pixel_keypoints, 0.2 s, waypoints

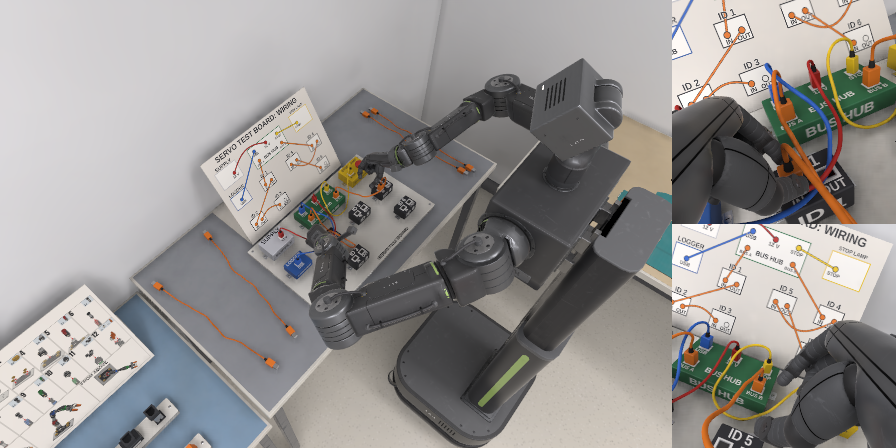R 89 -128 1412, -33 72 62, -71 -61 33, 18, tips 13 18 105, 12 61 105, 6 36 62, -9 34 55, -18 33 50. L -27 38 1438, 28 17 94, 75 58 -33, 0, tips 15 -30 104, 14 -48 106, 6 -38 52, -9 -36 47, -18 -35 43. Base. Camera 2067, -2 -55 -84

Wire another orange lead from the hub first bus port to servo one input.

R547375491537433491525419493t500499500i500500500m500500500r500500500l501500499 L477510504494524503487514505t499486494i502514493m500500503r500500502l501501503 B500500500
